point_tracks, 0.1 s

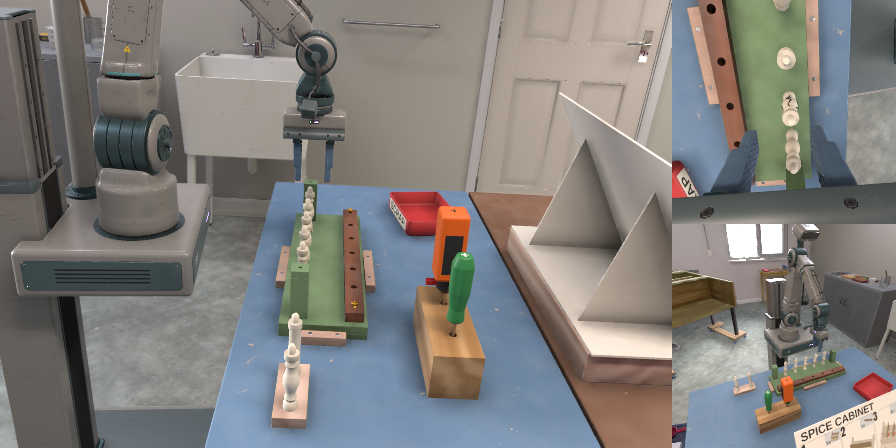R -44 -93 1164, -5 91 40, -100 -4 -2, 44. Base. Camera 563, 5 -91 -41
0: (313.9, 110.2, 1.116)
1: (328.7, 174.0, 1.165)
2: (294.9, 172.6, 1.164)
base: (0.000, 0.000, 0.000)

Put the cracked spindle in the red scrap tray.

0: (310.6, 109.4, 1.120)
1: (325.3, 173.1, 1.169)
2: (291.6, 171.5, 1.168)
